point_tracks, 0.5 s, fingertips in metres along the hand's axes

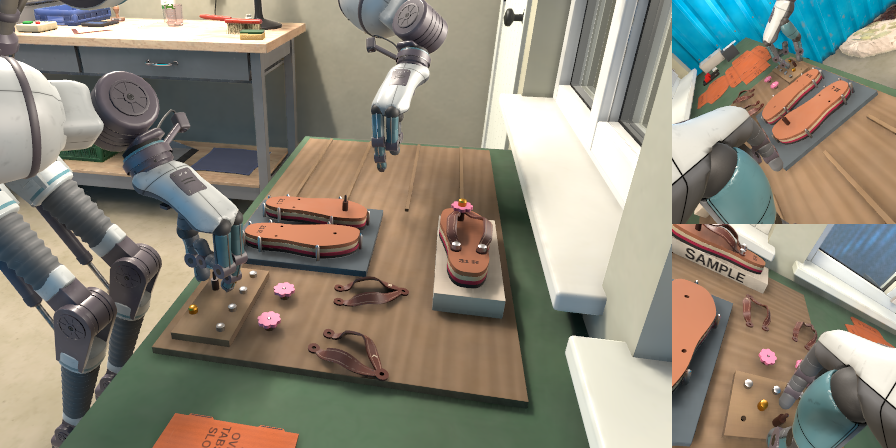R -174 72 754, 0 89 47, 84 25 -47, 13, tips 22 35 153, 23 81 155, 9 54 93. L 103 -137 1035, 0 89 46, 35 -43 83, 47, tips 21 -12 154, 21 -104 155, 9 -54 93. Base. Camera 464, 0 -88 -47
0: (203.6, 196.8, 0.698)
1: (204.8, 270.0, 0.761)
2: (221.6, 276.8, 0.746)
3 thumb: (0.022, 0.035, 0.153)
4 index: (0.023, 0.081, 0.155)
5 middle: (0.009, 0.054, 0.093)
10: (390.1, 91.1, 0.980)
11: (392.0, 147.3, 1.063)
12: (382.6, 158.3, 1.007)
13 thumb: (0.021, -0.012, 0.154)
14 index: (0.021, -0.104, 0.155)
15 middle: (0.009, -0.054, 0.093)
base: (0.000, 0.000, 0.000)

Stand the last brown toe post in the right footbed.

0: (203.6, 196.9, 0.698)
1: (207.3, 271.2, 0.759)
2: (219.0, 275.8, 0.748)
3 thumb: (0.021, 0.042, 0.153)
4 index: (0.024, 0.072, 0.155)
5 middle: (0.009, 0.055, 0.092)
10: (390.2, 91.3, 0.980)
11: (392.1, 147.4, 1.063)
12: (382.7, 158.5, 1.007)
13 thumb: (0.021, -0.011, 0.154)
14 index: (0.022, -0.104, 0.155)
